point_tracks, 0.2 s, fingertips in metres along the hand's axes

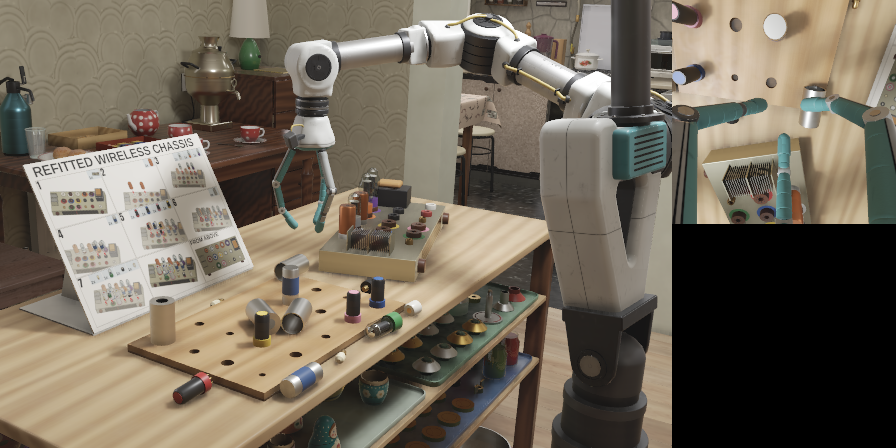R -49 -2 1479, -3 96 29, -58 -25 78, 43, tips 0 -28 199, 24 14 200, -24 14 199. Base. Camera 548, 3 -96 -28
0: (310.1, 158.9, 1.445)
1: (318.4, 226.1, 1.455)
2: (299.6, 217.7, 1.504)
3 thumb: (0.000, -0.028, 0.199)
4 index: (0.024, 0.014, 0.200)
5 middle: (-0.024, 0.014, 0.199)
base: (0.000, 0.000, 0.000)

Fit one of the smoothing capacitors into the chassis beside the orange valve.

0: (297.3, 175.2, 1.386)
1: (306.2, 245.1, 1.395)
2: (286.3, 236.1, 1.443)
5 middle: (-0.025, 0.015, 0.199)
